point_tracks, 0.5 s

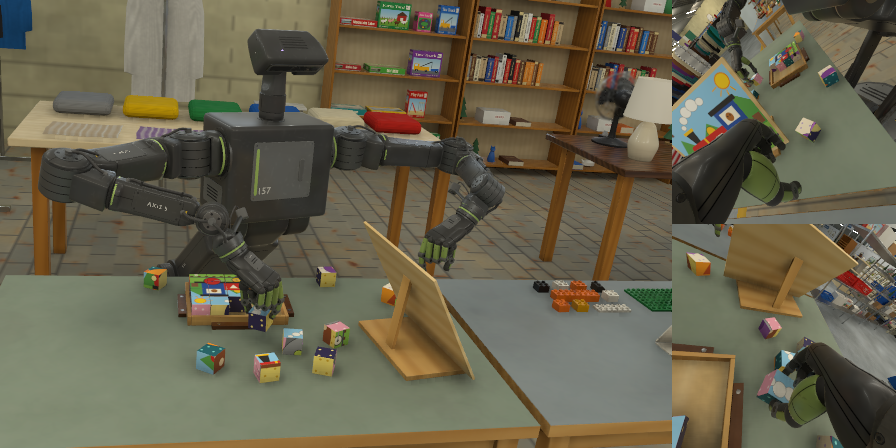R -156 181 1493, -7 90 42, 95 19 -25, 22, tips 15 20 124, 15 72 125, 6 44 70, -10 41 63, -22 39 57. L 241 104 1736, -11 94 33, 88 -6 47, 34, tips 15 -13 124, 15 -80 125, 6 -44 74, -10 -40 66, -21 -39 59. Base. Camera 742, 11 -94 -33
0: (261.7, 258.8, 1.442)
1: (250.8, 307.4, 1.498)
2: (269.5, 311.9, 1.488)
3: (0.015, 0.020, 0.124)
4: (0.015, 0.072, 0.125)
5: (0.006, 0.044, 0.070)
6: (-0.010, 0.041, 0.063)
7: (-0.022, 0.039, 0.057)
10: (442.3, 219.5, 1.696)
11: (443.3, 265.0, 1.749)
12: (425.2, 267.0, 1.723)
13: (0.015, -0.013, 0.124)
14: (0.015, -0.080, 0.125)
15: (0.006, -0.044, 0.074)
16: (-0.010, -0.040, 0.066)
17: (-0.021, -0.039, 0.059)
base: (0.000, 0.000, 0.000)

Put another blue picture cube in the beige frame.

0: (261.9, 238.9, 1.451)
1: (250.7, 290.4, 1.496)
2: (264.1, 290.9, 1.500)
3: (0.015, 0.024, 0.124)
4: (0.015, 0.069, 0.125)
5: (0.006, 0.044, 0.071)
6: (-0.010, 0.041, 0.064)
7: (-0.021, 0.039, 0.057)
10: (442.2, 219.5, 1.696)
11: (443.2, 264.9, 1.749)
12: (425.1, 267.0, 1.723)
13: (0.015, -0.012, 0.124)
17: (-0.021, -0.039, 0.058)
